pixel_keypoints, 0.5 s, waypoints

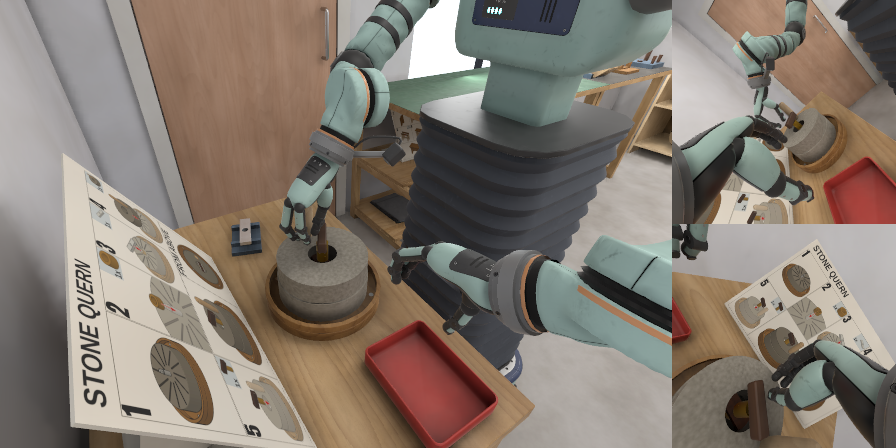R -40 14 516, -4 77 64, -71 42 -56, 9, tips 12 28 104, 19 48 106, 3 52 107. L 102 84 390, -23 61 76, 61 70 -38, 63, tips 13 -1 105, 18 -77 106, 4 -77 105. Base. Camera 1262, 1 -81 -58

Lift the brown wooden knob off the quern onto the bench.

R482389541501493521467504525t501488500i499514499m501511499 L646517500616656498562567502t500500500i500500500m500500500 B500500500
